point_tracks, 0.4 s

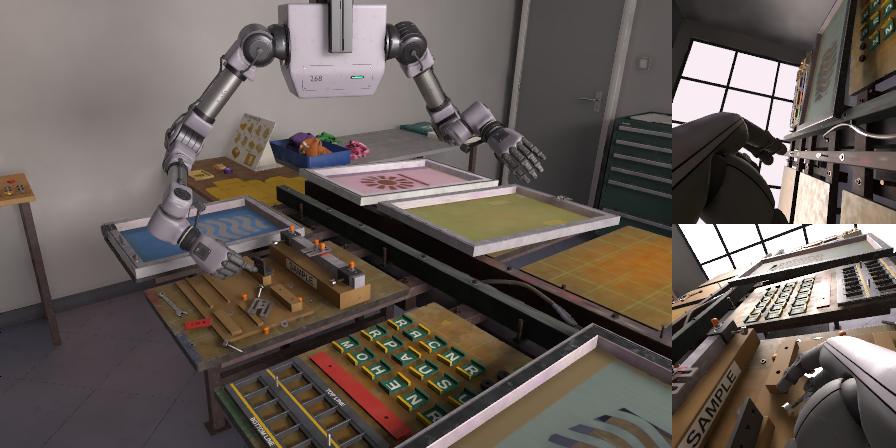R -239 104 1364, 62 39 67, 54 41 -74, 46, tips 15 5 124, 24 88 126, 5 43 74, -11 40 66, -27 38 59. L 493 -126 1376, 62 79 1, 13 -11 99, 96, tips 15 12 123, 26 -105 124, 5 -106 125, -16 -106 122, -40 -102 103. Base. Camera 668, 0 -93 -36
0: (206.6, 246.3, 1.283)
1: (238.0, 257.4, 1.388)
2: (248.3, 269.0, 1.339)
3: (0.015, 0.005, 0.124)
4: (0.024, 0.088, 0.126)
5: (0.005, 0.043, 0.074)
6: (-0.011, 0.040, 0.066)
7: (-0.027, 0.038, 0.059)
10: (494.8, 138.9, 1.375)
11: (518.1, 174.4, 1.433)
12: (528.2, 175.4, 1.319)
13: (0.015, 0.012, 0.123)
14: (0.026, -0.105, 0.124)
15: (0.005, -0.106, 0.125)
16: (-0.016, -0.106, 0.122)
17: (-0.040, -0.102, 0.103)
base: (0.000, 0.000, 0.000)

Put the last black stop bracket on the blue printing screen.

0: (218.4, 252.1, 1.308)
1: (248.3, 262.5, 1.413)
2: (258.8, 274.2, 1.365)
4: (0.024, 0.087, 0.126)
6: (-0.012, 0.040, 0.065)
